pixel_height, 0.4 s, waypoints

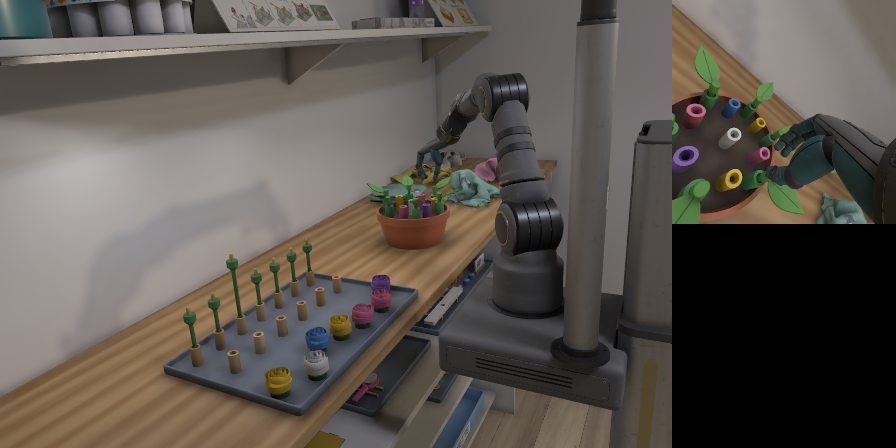R 231 352 1506, -1 100 2, -72 -2 69, 22, tips 12 22 104, 20 56 105, 6 57 105. Base. Camera 524, -2 30 95, 100 8 0

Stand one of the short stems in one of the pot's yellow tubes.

R381181184500497499509t500495500i500504500m500504500 B500500500
